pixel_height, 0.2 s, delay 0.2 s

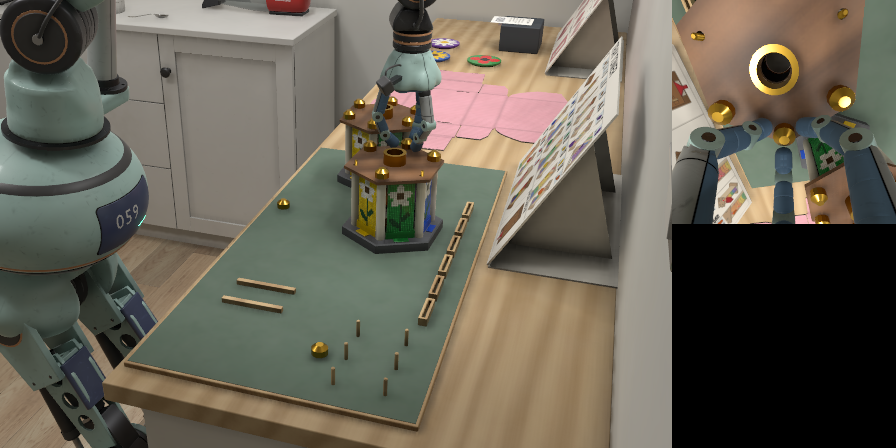R 118 486 1224, 0 100 0, -50 0 87, 27, tips 0 -21 146, 19 11 147, -19 11 147. Base. Camera 634, 0 46 89, 100 0 0

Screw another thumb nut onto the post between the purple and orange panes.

R407138147500404500477t500507501i494497500m508496500 B500500500
